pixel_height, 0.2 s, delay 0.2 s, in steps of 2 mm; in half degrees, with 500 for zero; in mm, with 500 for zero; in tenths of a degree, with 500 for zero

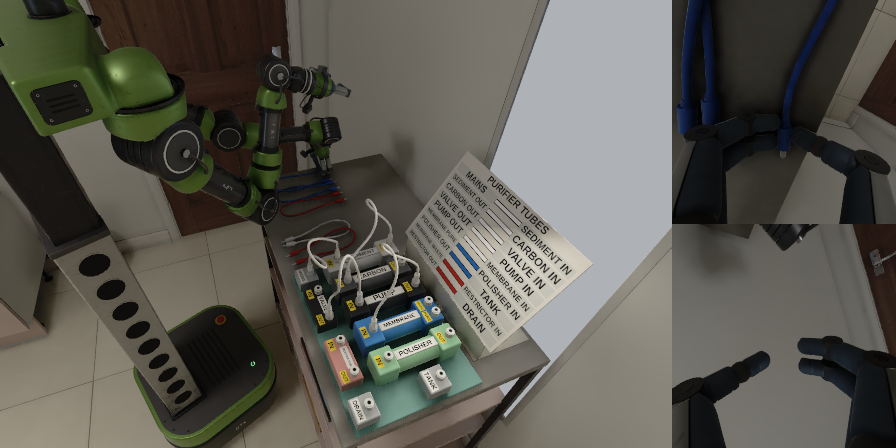R -1 477 1073, 38 36 85, -86 -21 47, 27, tips 0 -22 129, 12 21 130, -12 21 130. L -54 906 1228, -1 100 2, -52 -2 86, 10, tips 0 15 129, 12 -12 131, -12 -13 131. Base. Camera 1757, 1 70 72, 100 -1 0

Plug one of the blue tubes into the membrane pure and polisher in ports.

R336096617490496507499t500500500i500500501m500501500 L320171426499500500490t500483488i500513492m500514492 B500500500
